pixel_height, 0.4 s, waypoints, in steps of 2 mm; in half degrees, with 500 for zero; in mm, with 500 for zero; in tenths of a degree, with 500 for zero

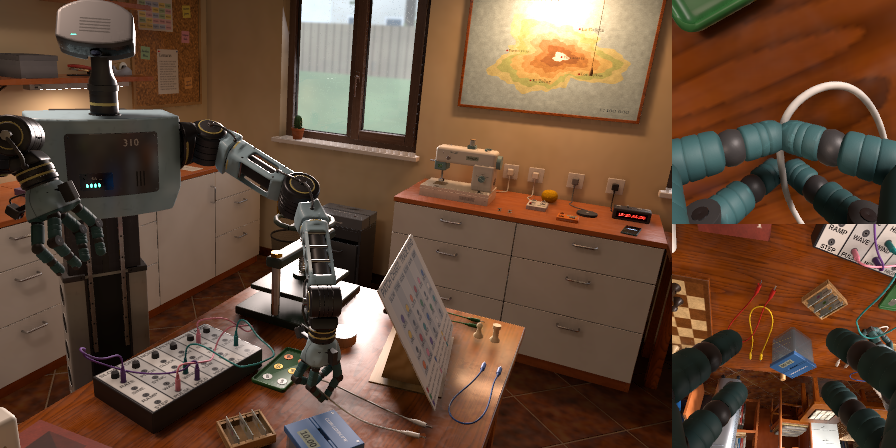R -417 362 876, 43 90 -10, 23 0 97, 47, tips 18 -32 131, 19 32 131, -19 32 131, -19 -32 131. L 4 726 1053, 0 100 0, 78 0 63, 0, tips 19 4 110, 19 -7 110, -19 -6 129, -19 7 129. Base. Camera 1509, 2 30 95, 100 -6 0

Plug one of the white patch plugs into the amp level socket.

L327375424500500499500t500485487i500521477m500504499r500496498
